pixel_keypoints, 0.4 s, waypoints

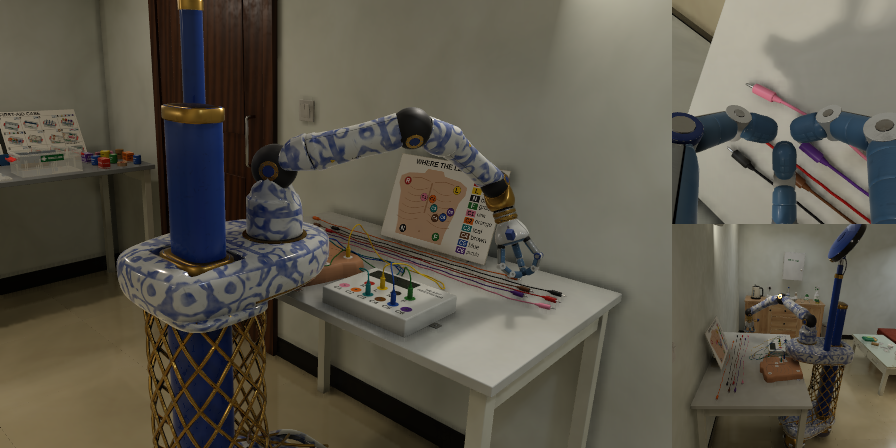R 489 134 1513, 29 96 -8, -64 25 73, 12, tips 0 -14 132, 12 7 133, -12 7 133. Base. Camera 614, 3 -96 -28

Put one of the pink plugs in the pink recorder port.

R680522514701584513693587509t500500501i500500500m500500500 B500500500
